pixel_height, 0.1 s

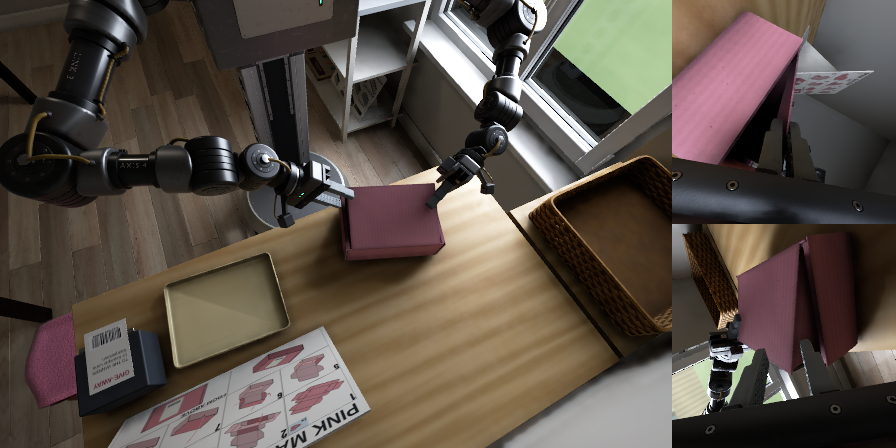R 38 585 349, 81 58 5, -58 81 -4, 35. L 251 615 358, -67 25 -70, -1 -94 -33, 6. Base. Camera 720, 4 90 44, 100 -4 0

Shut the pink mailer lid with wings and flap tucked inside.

R342200127500500500503 L430204097500499503501 B500500500
